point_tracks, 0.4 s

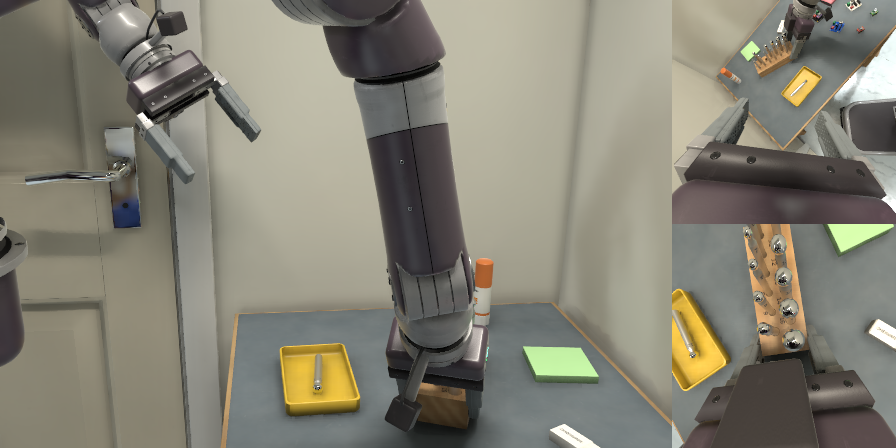R 118 192 760, 16 65 74, 96 9 -28, 60. L -145 -92 848, 63 78 -4, -70 54 -46, 94. Camera 1233, 0 -96 -29
0: (435.7, 339.3, 0.671)
1: (406.0, 390.4, 0.771)
2: (477.9, 401.7, 0.749)
10: (157.6, 74.0, 0.852)
11: (180.4, 172.3, 0.822)
12: (252.4, 126.7, 0.874)

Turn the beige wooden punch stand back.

0: (462.2, 335.2, 0.683)
1: (422.0, 388.0, 0.779)
2: (484.2, 390.6, 0.773)
10: (157.9, 74.1, 0.852)
11: (180.7, 172.5, 0.822)
12: (252.7, 126.8, 0.874)
